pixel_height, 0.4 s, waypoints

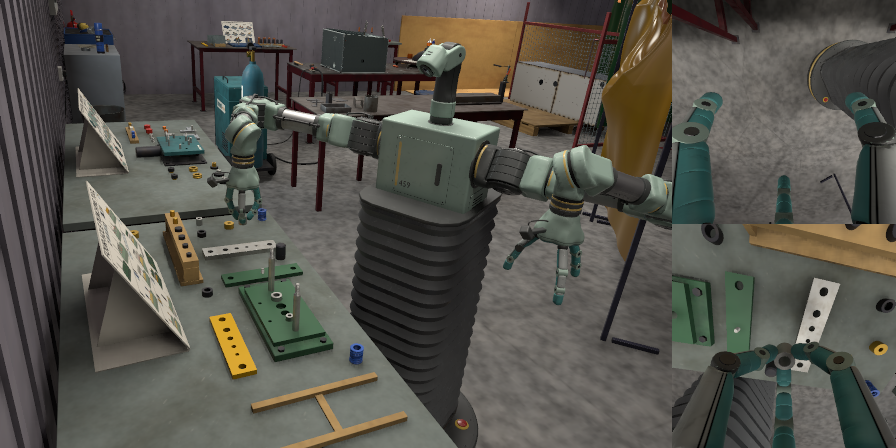R -220 608 1362, -1 100 0, -8 0 100, 18, tips 0 -17 146, 16 9 147, -14 8 146. L 476 525 961, 0 100 0, -82 0 58, 142, tips 0 82 147, 71 -41 147, -71 -41 147. Base. Camera 753, 3 41 91, 100 -7 0

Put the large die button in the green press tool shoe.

R262224187498477506485t500508496i487491493m513493494 L546276229 B500500500
